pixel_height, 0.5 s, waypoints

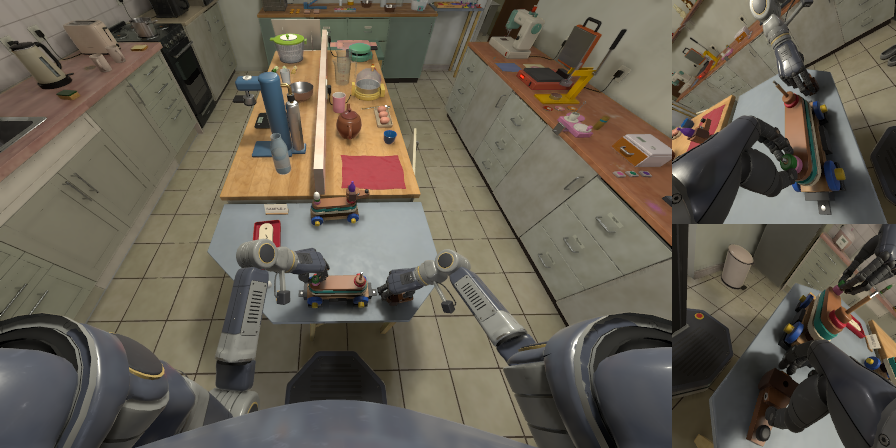R 199 759 243, 0 100 0, -100 0 -3, 55, tips 15 11 124, 24 82 125, 6 82 125, -10 40 66, -22 39 59. L -65 653 261, 0 100 0, -93 0 -37, 17, tips 15 -31 125, 24 -63 126, 6 -62 125, -10 -43 56, -22 -42 51. Base. Head 0 54. Camera 794, 0 81 58, 100 0 0

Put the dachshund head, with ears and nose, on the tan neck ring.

R394295035500500500477t500511499i500493500m500493499r500500500l500500500 L313276152500499500515t500509500i500490499m500491500r500502502l501501500 B500500500 E500500
